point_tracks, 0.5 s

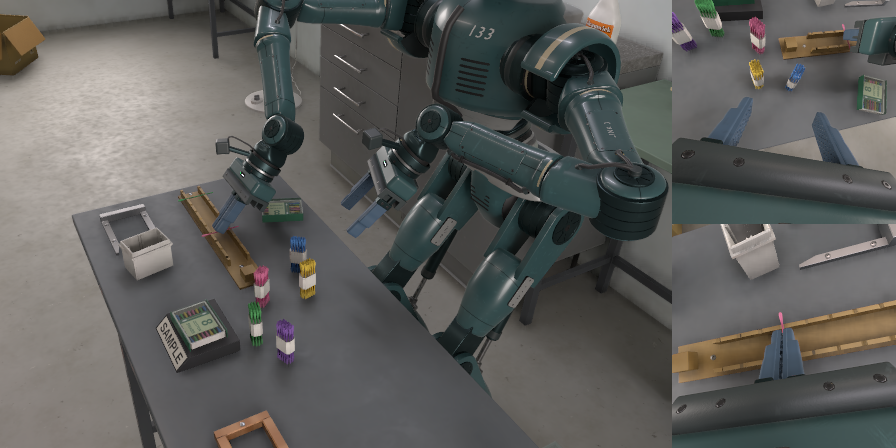R -218 2 1241, -58 80 16, -49 -50 72, 1. L 28 -15 1105, -65 66 37, -11 -57 81, 72. Base. Camera 734, 3 -83 -56
0: (255.3, 172.7, 1.221)
1: (221.9, 226.9, 1.233)
2: (217.9, 221.5, 1.248)
10: (400.6, 164.8, 1.061)
11: (348.0, 199.3, 1.143)
12: (355.2, 230.0, 1.068)
base: (0.000, 0.000, 0.000)

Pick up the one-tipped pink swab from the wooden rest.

0: (265.8, 165.7, 1.221)
1: (231.5, 219.3, 1.235)
2: (227.9, 214.0, 1.250)
